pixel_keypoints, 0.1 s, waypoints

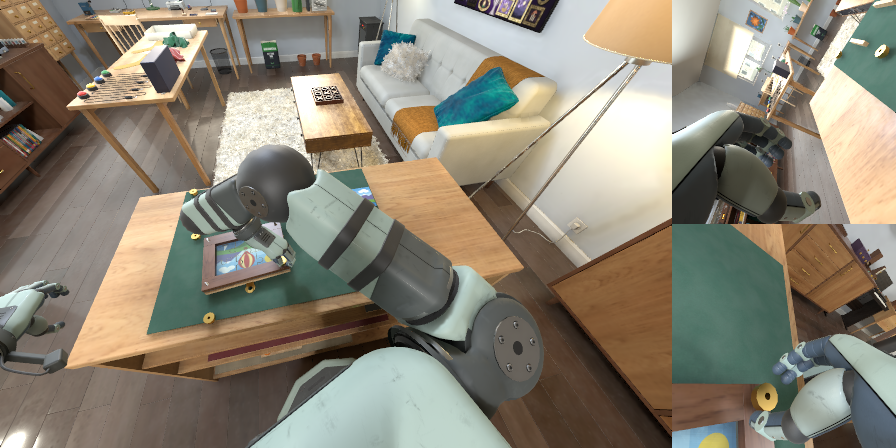R -146 88 595, 0 61 80, 91 33 -26, 39, tips 13 13 105, 20 65 105, 6 65 105, -8 34 55. L -533 163 431, -31 33 89, 27 93 -25, 47, tips 12 -10 104, 17 -69 105, 3 -69 105, -11 -69 102. Base. Head -34 52. Camera 600, 0 -61 -79

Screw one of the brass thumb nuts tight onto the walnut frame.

R434510498433542500455556497t500500500i500499500m500500500r500500499 L159626497222655497224598500t500500500i500500500m500500501r500500500 B500499500 E502500
